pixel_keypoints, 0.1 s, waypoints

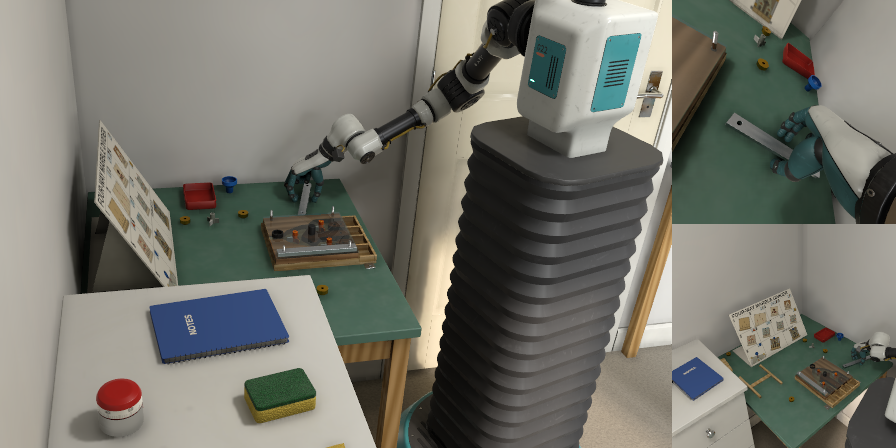R -85 -73 2091, -6 87 49, -100 -8 2, 36, tips 15 22 125, 24 73 125, 7 72 125, -10 40 66, -21 39 60. Base. Camera 978, 6 -87 -49

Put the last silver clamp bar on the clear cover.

R470398500477459500460457500t500500499i500500501l500500500 B500500500
